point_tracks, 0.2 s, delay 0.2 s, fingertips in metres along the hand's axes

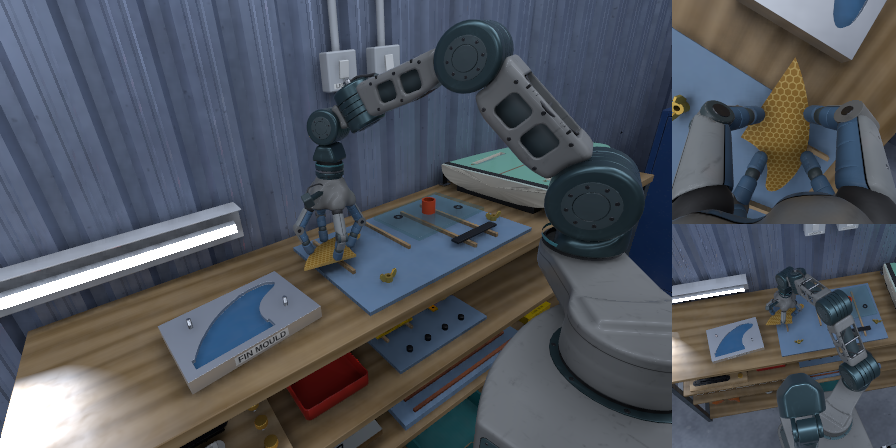R -13 46 812, 0 92 38, -34 -36 87, 74, tips 0 -47 157, 47 0 157, 0 47 157, -47 0 157. Base. Camera 445, -10 -90 -43
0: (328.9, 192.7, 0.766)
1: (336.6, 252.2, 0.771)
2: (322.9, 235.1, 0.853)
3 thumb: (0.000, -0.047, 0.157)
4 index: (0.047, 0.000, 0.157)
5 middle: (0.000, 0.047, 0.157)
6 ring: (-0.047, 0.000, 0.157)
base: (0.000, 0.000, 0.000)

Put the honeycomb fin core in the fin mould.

0: (316.1, 173.7, 0.695)
1: (316.4, 236.9, 0.722)
2: (304.6, 217.7, 0.784)
3 thumb: (0.000, -0.039, 0.155)
4 index: (0.033, 0.000, 0.154)
5 middle: (0.000, 0.033, 0.154)
6 ring: (-0.033, 0.000, 0.154)
